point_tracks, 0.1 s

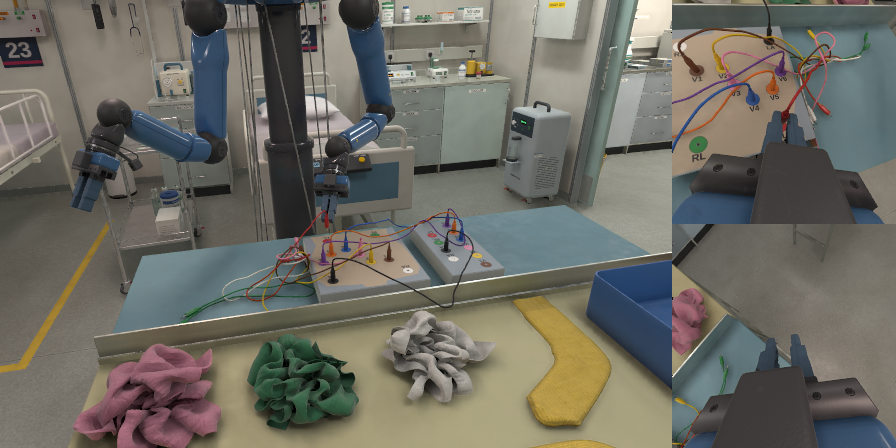R -581 -45 1030, -28 95 -13, -86 -19 47, 21. L -23 -19 1261, -13 92 -36, -98 -7 18, 10. Base. Camera 630, -3 -91 -42
0: (98.8, 154.5, 1.045)
1: (86.3, 205.0, 1.021)
2: (75.6, 202.0, 1.040)
10: (332.2, 178.3, 1.304)
11: (321.4, 216.0, 1.264)
12: (331.9, 216.7, 1.258)
base: (0.000, 0.000, 0.000)

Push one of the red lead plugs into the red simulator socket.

10: (332.8, 184.6, 1.316)
11: (323.2, 221.5, 1.270)
12: (330.1, 221.9, 1.266)
